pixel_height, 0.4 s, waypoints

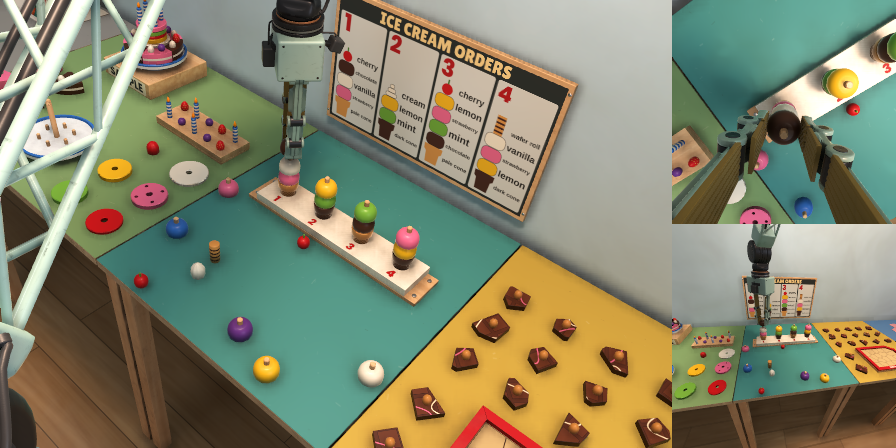R -23 721 1028, 0 100 0, 17 0 -99, 41. Camera 883, 6 67 74, 100 -9 0

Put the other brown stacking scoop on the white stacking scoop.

R290145148500500500490
